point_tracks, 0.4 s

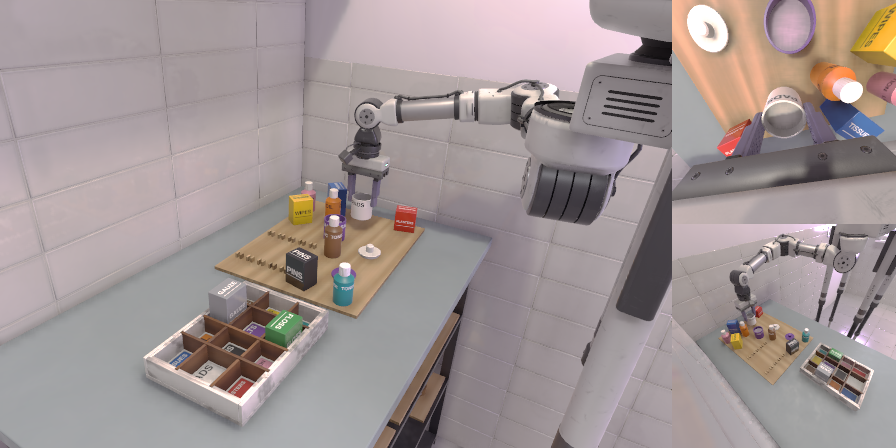R 69 -65 1215, -6 89 45, -89 -25 39, 53. Base. Camera 562, 6 -90 -44
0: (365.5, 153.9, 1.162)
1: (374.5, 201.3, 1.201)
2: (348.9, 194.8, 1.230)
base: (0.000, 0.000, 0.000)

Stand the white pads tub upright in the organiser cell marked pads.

0: (358.2, 130.7, 1.080)
1: (366.0, 182.0, 1.120)
2: (342.4, 176.4, 1.145)
